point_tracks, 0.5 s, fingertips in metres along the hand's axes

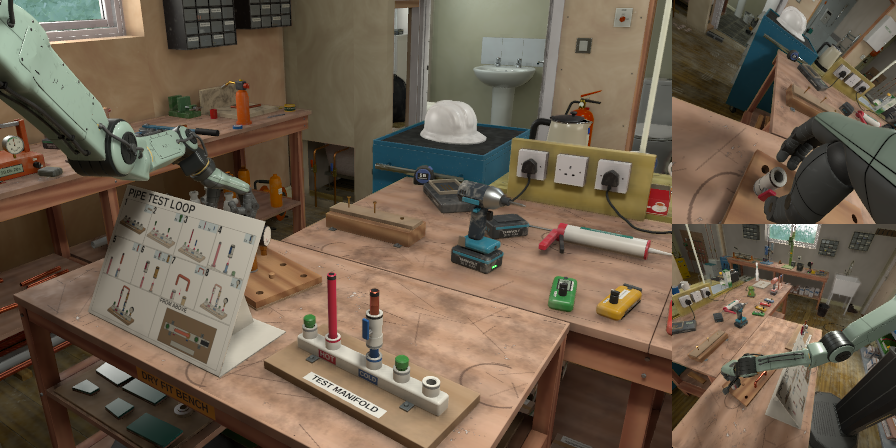R -272 -4 1533, 2 93 36, 83 -22 52, 49, tips 19 23 149, 31 91 150, 8 91 150, -13 48 79. Base. Camera 1516, -2 -93 -37
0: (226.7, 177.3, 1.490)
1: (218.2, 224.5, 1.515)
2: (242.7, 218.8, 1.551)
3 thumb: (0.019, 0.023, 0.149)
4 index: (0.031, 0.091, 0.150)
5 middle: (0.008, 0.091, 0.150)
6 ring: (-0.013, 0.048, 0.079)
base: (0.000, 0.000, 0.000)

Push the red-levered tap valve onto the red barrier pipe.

0: (227.5, 184.5, 1.497)
1: (221.8, 230.7, 1.527)
2: (240.8, 226.0, 1.555)
3 thumb: (0.019, 0.030, 0.149)
4 index: (0.031, 0.083, 0.150)
5 middle: (0.008, 0.081, 0.150)
